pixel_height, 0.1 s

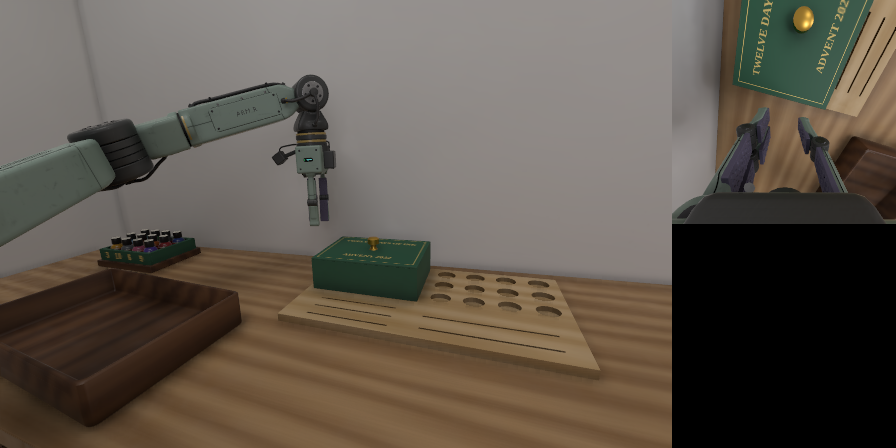R -50 141 700, 0 100 0, -14 0 -99, 36. Base. Camera 293, -1 23 97, 100 6 0

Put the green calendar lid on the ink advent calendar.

R341215151500519499500
